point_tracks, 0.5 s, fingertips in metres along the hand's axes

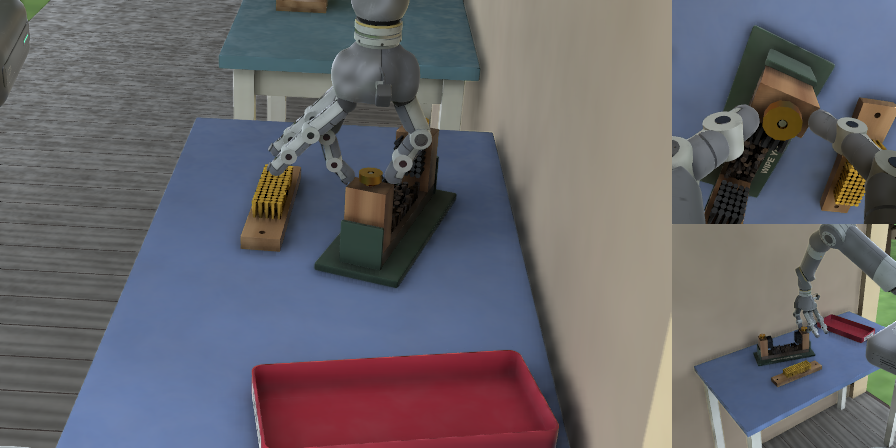R 46 -75 1410, -4 89 46, -100 -3 -3, 40, tips 0 -33 176, 30 124 157, 0 31 178, -30 125 157. Camera 729, 4 -89 -46
0: (374.3, 81.9, 1.354)
1: (391.6, 167.6, 1.411)
2: (347.0, 166.3, 1.409)
3 thumb: (0.000, -0.033, 0.176)
4 index: (0.030, 0.124, 0.157)
5 middle: (0.000, 0.031, 0.178)
6 ring: (-0.030, 0.125, 0.157)

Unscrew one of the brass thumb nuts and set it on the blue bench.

0: (373.6, 81.8, 1.354)
1: (381.5, 167.2, 1.411)
2: (355.7, 166.5, 1.409)
3 thumb: (0.000, -0.026, 0.175)
4 index: (0.030, 0.124, 0.158)
5 middle: (0.000, 0.020, 0.176)
6 ring: (-0.030, 0.124, 0.157)
